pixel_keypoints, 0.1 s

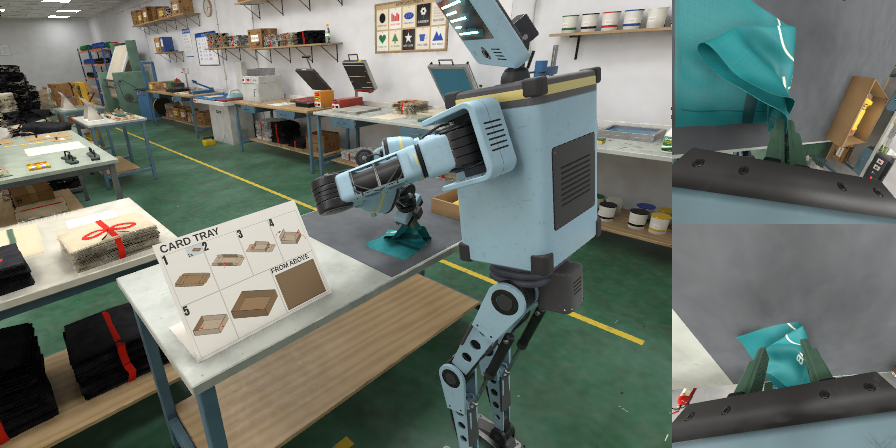R 159 -48 1542, 25 96 15, 68 -29 67, 45. L 278 2 1439, 36 53 77, 52 -80 31, 2. Base. Camera 1474, -5 -92 -40

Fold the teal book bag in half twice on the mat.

R533434500 L565479488573506488571509491 B500500500
